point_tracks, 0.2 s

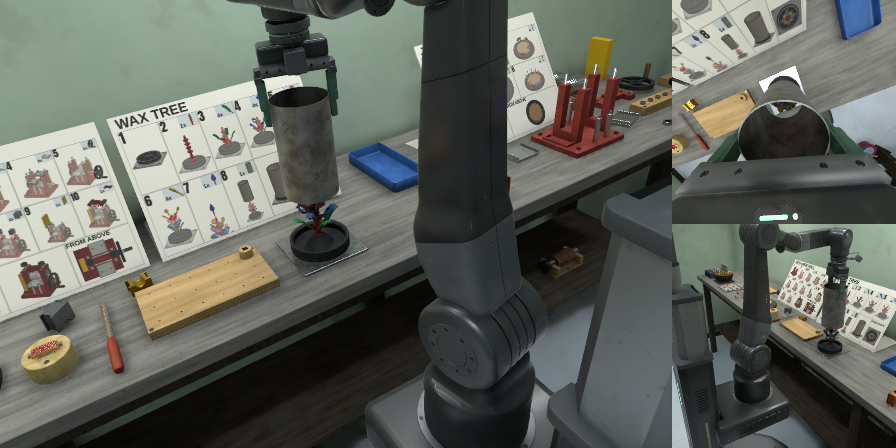R -60 -188 855, 10 84 54, 97 -20 12, 102. Base. Camera 584, -10 -83 -54
0: (289.1, 39.2, 0.791)
1: (264.4, 118.3, 0.848)
2: (334.8, 106.1, 0.862)
base: (0.000, 0.000, 0.000)

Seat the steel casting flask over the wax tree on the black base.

0: (290.9, 53.2, 0.803)
1: (269.5, 129.8, 0.860)
2: (333.1, 118.5, 0.873)
